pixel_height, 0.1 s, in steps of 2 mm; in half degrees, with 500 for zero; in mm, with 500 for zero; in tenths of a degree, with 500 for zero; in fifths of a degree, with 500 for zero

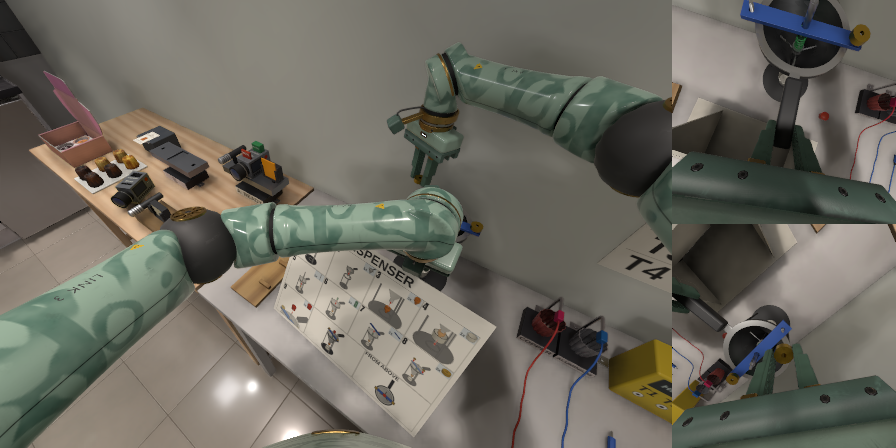R 190 373 491, 0 100 -1, -45 1 89, 25. L 165 446 313, 23 91 35, 85 -1 -52, 24. Base. Head 0 47. Camera 1539, 0 73 68, 100 0 0

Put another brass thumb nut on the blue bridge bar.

R417187566501493500495 L418261546500500500495 B500500500
